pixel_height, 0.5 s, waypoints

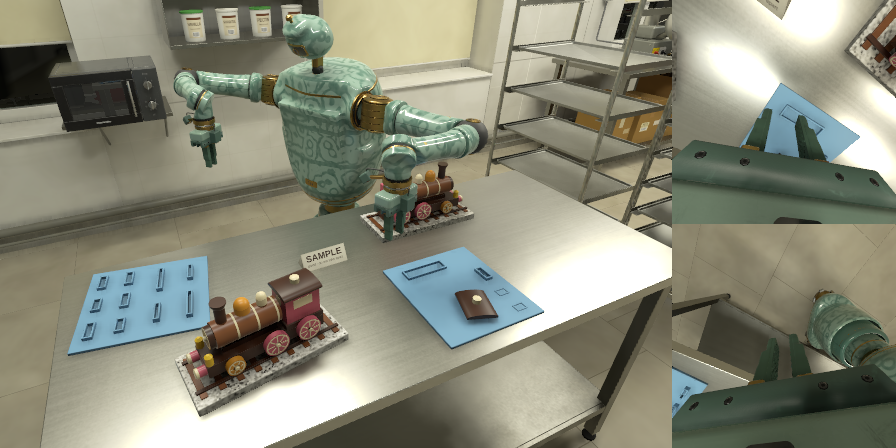R -429 569 1350, 0 100 0, 36 0 93, 16. L 138 583 920, 1 100 0, 71 -1 71, 34. Base. Camera 719, -1 52 85, 100 1 0

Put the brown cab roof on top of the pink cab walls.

R210161149 L463265108499492500500 B500500500
